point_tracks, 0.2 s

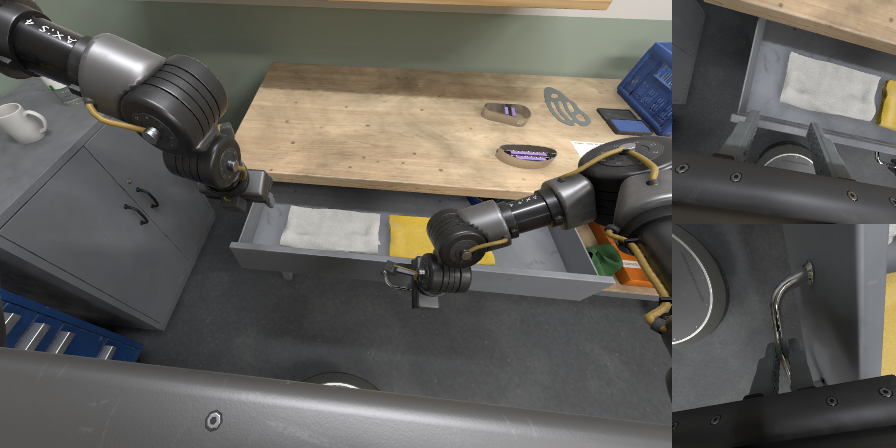R 195 167 694, -2 37 93, 9 -92 37, 12. L -170 -49 572, 4 20 98, 100 8 -6, 56. Base. Head 6 54. Camera 711, 0 -58 -81
0: (427.1, 280.5, 0.583)
1: (411.7, 295.3, 0.688)
2: (411.5, 282.5, 0.700)
10: (230.3, 179.3, 0.455)
11: (271.7, 201.2, 0.570)
12: (236.4, 198.4, 0.575)
base: (0.000, 0.000, 0.000)
head: (0.100, 0.949)

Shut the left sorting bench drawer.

0: (426.6, 272.5, 0.597)
1: (411.1, 281.9, 0.709)
2: (411.3, 273.9, 0.715)
10: (230.7, 179.0, 0.456)
11: (271.9, 201.0, 0.571)
12: (236.7, 198.2, 0.576)
